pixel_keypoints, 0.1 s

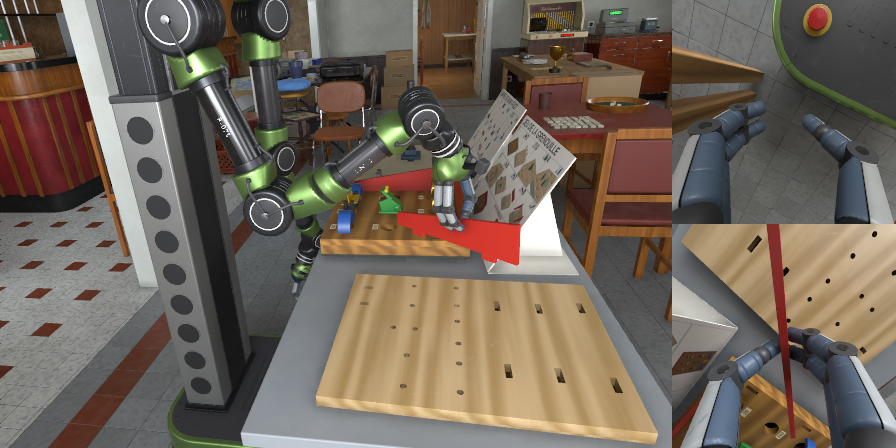R 243 -3 913, 16 96 23, -79 27 -55, 2, tips 0 -10 144, 12 9 146, -12 9 146. L -83 270 1636, 26 93 25, -96 28 -7, 40, tips 0 29 146, 12 -28 147, -12 -28 147. Base. Camera 1284, -7 -91 -40

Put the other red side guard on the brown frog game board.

R596391544605475545601479547t500519490i500485493m500484492 L467566500467617500485607500t500500500i500500500m500500500
